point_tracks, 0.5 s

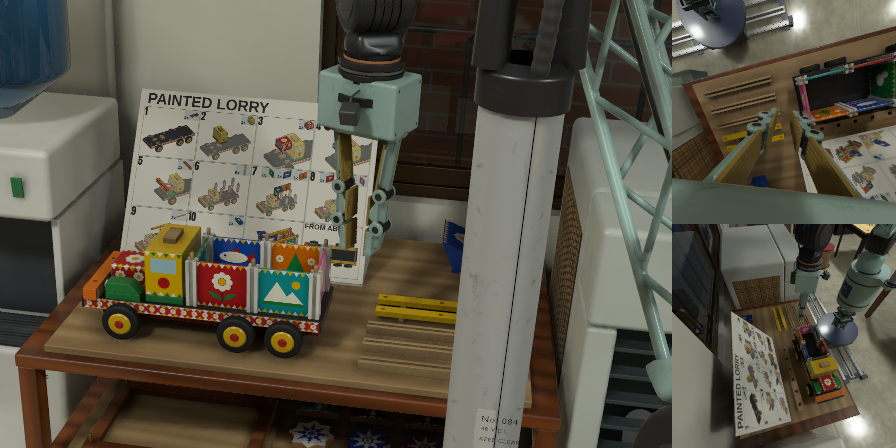R 35 16 1419, -5 92 40, -86 -24 44, 27. Camera 756, 4 -92 -40
0: (364.6, 155.4, 1.371)
1: (373.7, 237.8, 1.408)
2: (345.3, 229.8, 1.429)

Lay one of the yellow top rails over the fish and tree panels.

0: (394.9, 171.8, 1.403)
1: (399.8, 253.7, 1.434)
2: (378.9, 242.3, 1.468)
